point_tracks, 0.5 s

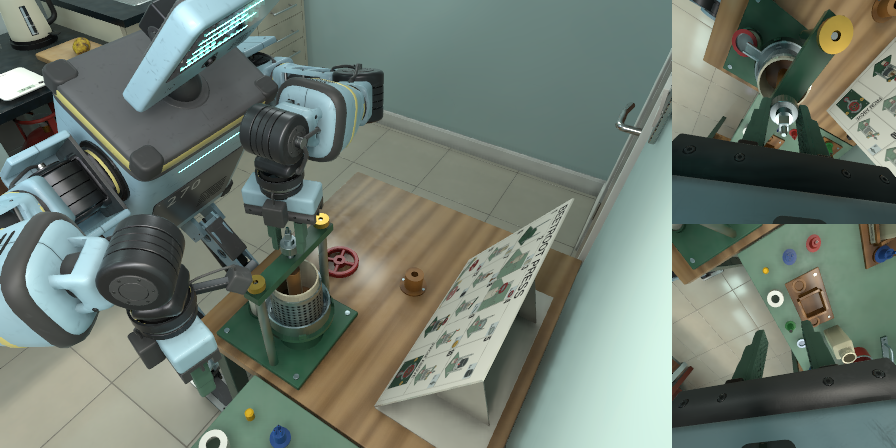R -179 188 589, 3 73 69, 67 49 -55, 42. L -77 31 761, 2 72 69, 96 17 -20, 31. Base. Camera 1578, -3 -72 -69
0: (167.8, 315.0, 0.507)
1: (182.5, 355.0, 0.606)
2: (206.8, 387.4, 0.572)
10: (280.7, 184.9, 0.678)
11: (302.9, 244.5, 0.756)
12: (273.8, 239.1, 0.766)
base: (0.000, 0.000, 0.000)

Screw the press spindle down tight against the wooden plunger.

0: (167.9, 315.0, 0.507)
1: (182.6, 355.0, 0.607)
2: (206.9, 387.4, 0.572)
10: (280.7, 184.8, 0.678)
11: (306.3, 245.3, 0.754)
12: (270.5, 238.3, 0.767)
